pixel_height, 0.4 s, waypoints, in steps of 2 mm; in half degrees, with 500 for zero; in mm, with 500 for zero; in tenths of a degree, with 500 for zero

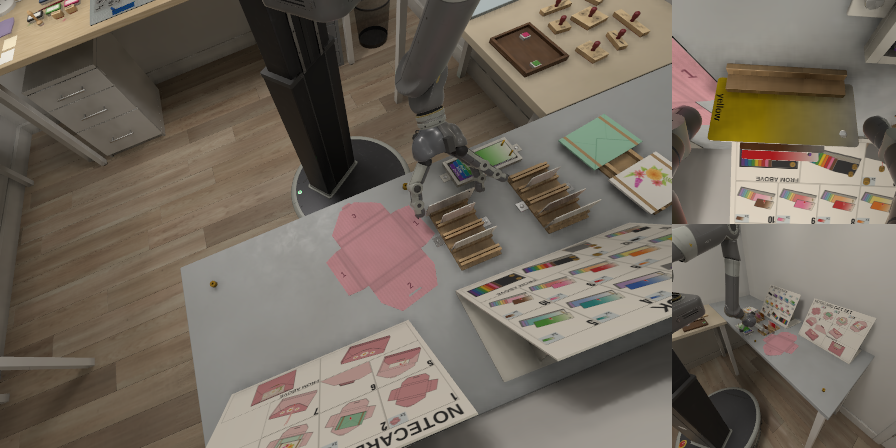R 169 662 358, 24 75 -62, 93 0 36, 133, tips 0 -79 176, 30 125 157, 0 77 178, -30 119 162. Base. Camera 1516, -14 90 41, 99 16 0

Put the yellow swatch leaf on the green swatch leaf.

R447198420493499497501t500499500i500500500m500500500r500506494 B500500500
